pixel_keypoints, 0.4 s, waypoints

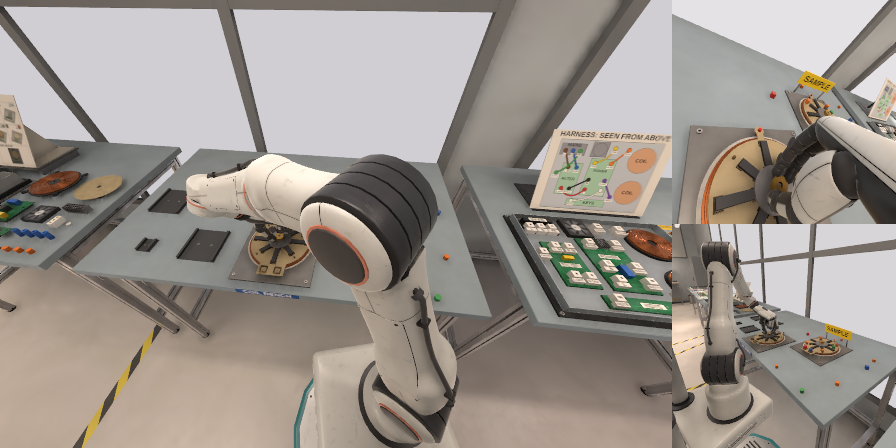R -191 34 747, -1 68 73, 73 -50 47, 19, tips 23 46 176, 34 85 178, 9 88 178, -15 61 79, -31 59 72. Base. Head -8 47. Camera 630, 0 -68 -73

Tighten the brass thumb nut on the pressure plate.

R436474503439513514446514488t500524492i498488496m499489495r500500500l501500501 B500500500 E501500
